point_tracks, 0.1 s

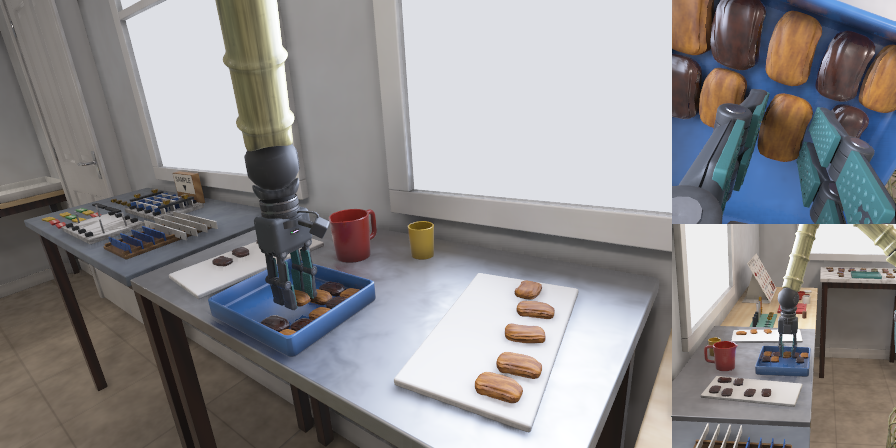R -74 119 750, 12 94 33, -67 32 -67, 36. Base. Camera 391, -12 -94 -32
0: (282.4, 226.7, 0.711)
1: (304.6, 283.3, 0.769)
2: (281.6, 296.7, 0.731)
base: (0.000, 0.000, 0.000)

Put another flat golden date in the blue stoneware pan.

0: (283.7, 236.7, 0.717)
1: (305.3, 292.2, 0.774)
2: (283.2, 305.7, 0.738)
